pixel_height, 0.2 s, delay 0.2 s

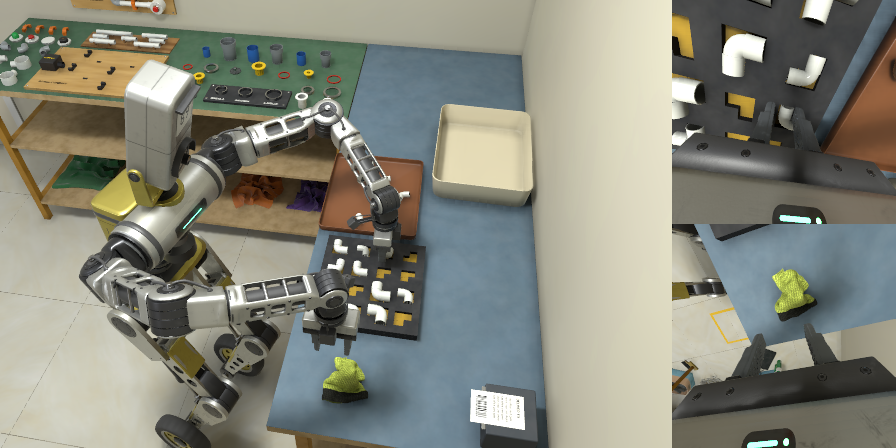R -27 1108 675, 0 100 0, 98 0 -19, 55. L 109 1256 1061, 0 100 0, 15 0 99, 26. Base. Camera 1292, -1 73 68, 100 2 0

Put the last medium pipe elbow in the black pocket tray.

R331345184 L382250047500499500499 B500500500
